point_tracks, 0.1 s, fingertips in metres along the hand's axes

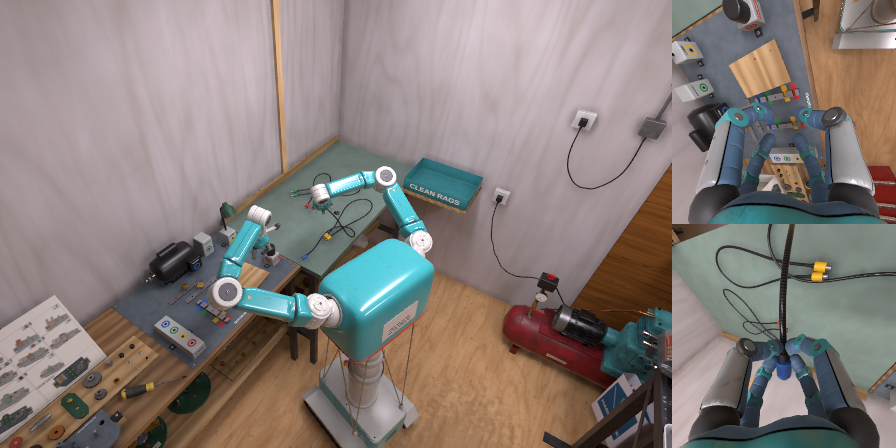R -60 -84 1818, 3 19 98, -100 10 1, 14, tips 0 -10 122, 11 0 122, 0 18 124, -18 0 124. L -311 107 1501, -20 61 76, 97 21 9, 34, tips 0 24 123, 23 0 123, 0 -24 123, -24 0 123. Base. Camera 2226, 4 -76 -65
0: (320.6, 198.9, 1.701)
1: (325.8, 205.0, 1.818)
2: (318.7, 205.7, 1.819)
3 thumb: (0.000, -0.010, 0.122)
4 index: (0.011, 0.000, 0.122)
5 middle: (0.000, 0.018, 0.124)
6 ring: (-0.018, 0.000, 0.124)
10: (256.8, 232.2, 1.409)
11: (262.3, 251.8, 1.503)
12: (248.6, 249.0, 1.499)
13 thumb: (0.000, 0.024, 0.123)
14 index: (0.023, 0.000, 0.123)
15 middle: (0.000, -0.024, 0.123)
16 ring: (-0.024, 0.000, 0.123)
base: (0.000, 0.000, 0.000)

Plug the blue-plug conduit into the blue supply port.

0: (320.1, 197.4, 1.689)
1: (323.8, 202.8, 1.808)
2: (319.6, 202.2, 1.809)
3 thumb: (0.000, 0.011, 0.108)
4 index: (-0.020, 0.000, 0.099)
5 middle: (0.000, -0.020, 0.097)
6 ring: (0.019, 0.000, 0.097)
10: (256.8, 232.2, 1.409)
11: (262.3, 251.8, 1.503)
12: (248.6, 249.1, 1.499)
14 index: (0.024, 0.000, 0.123)
15 middle: (0.000, -0.023, 0.123)
